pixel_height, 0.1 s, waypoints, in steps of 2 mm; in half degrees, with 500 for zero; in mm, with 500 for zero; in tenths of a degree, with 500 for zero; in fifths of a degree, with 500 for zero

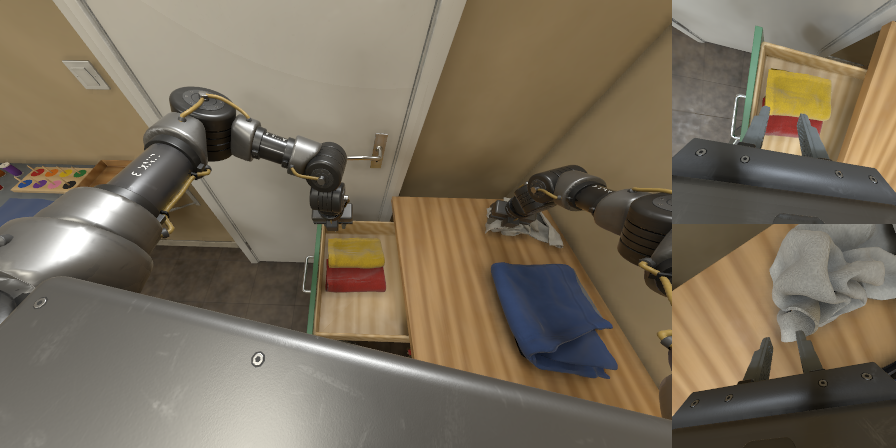R 577 663 454, 17 95 27, 94 -8 -34, 33. L -1 596 397, 8 96 26, 100 -7 -5, 39. Base. Head 12 56. Camera 1533, 0 83 56, 100 0 0

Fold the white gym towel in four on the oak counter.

R496221434 L335224468501500500500 B500500500 E500499
